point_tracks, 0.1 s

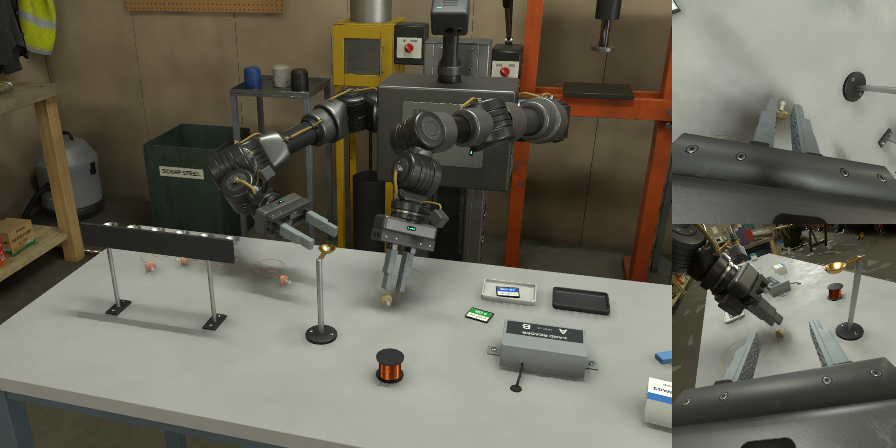R -31 23 1294, 77 42 -48, -62 33 -71, 61. L 107 111 1262, -20 98 -2, -91 -20 -36, 18. Camera 656, -2 -92 -40
0: (272.9, 208.8, 1.352)
1: (332.0, 227.8, 1.323)
2: (304.8, 242.3, 1.265)
10: (405.9, 219.6, 1.264)
11: (383.9, 281.3, 1.255)
12: (401.9, 284.6, 1.269)

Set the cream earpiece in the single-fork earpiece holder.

0: (272.8, 209.0, 1.351)
1: (331.9, 228.0, 1.323)
2: (304.8, 242.5, 1.265)
10: (404.9, 228.5, 1.264)
11: (382.3, 290.1, 1.255)
12: (400.4, 293.5, 1.268)
